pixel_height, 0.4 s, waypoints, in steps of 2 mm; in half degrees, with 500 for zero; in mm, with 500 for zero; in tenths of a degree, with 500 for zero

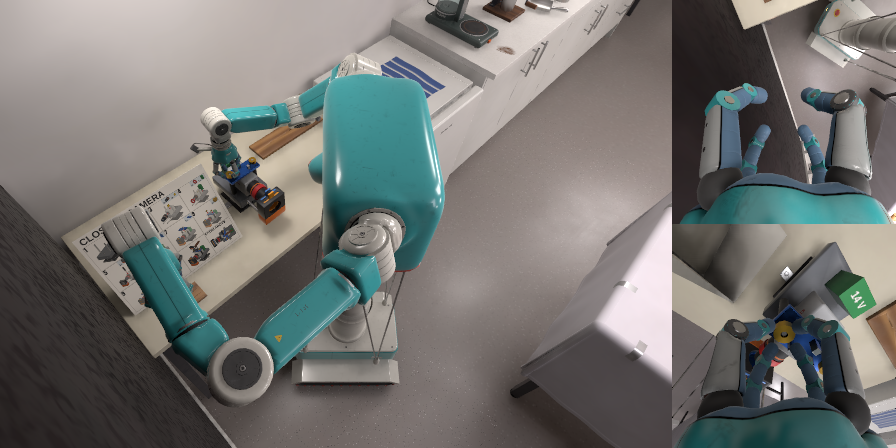R -309 1065 920, 1 100 0, 69 -1 73, 28, tips 0 -22 124, 21 0 123, 0 19 122, -19 0 122. L -310 803 372, 0 100 0, 28 0 96, 53, tips 0 33 123, 33 0 123, 0 -33 123, -33 0 123. Base. Camera 2064, 4 83 56, 100 -4 0

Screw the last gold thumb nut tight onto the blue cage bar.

R228170501499409500502t500501500i501500500m500501500r497500501 L169287630500500500499t500500500i500500500m500500500r500500500 B500500499
